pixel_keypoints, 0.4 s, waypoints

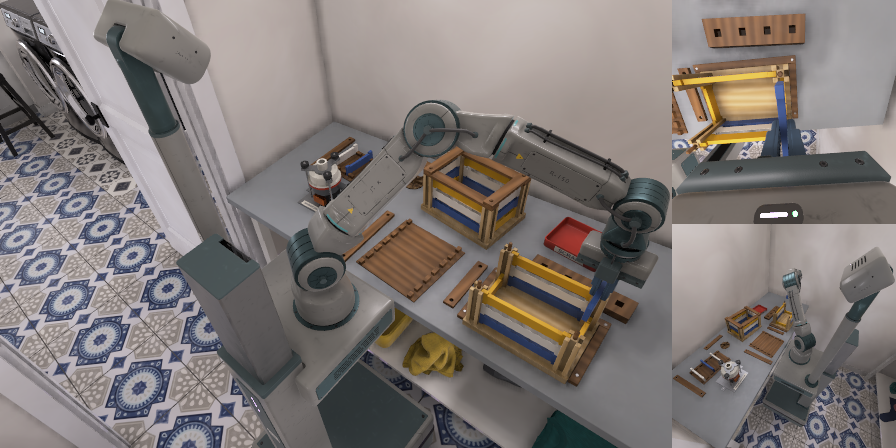R 512 130 864, 13 71 69, 73 40 -55, 9. Base. Camera 975, -13 -71 -69

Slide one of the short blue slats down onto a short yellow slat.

R768575562747627553756634560 B500500500
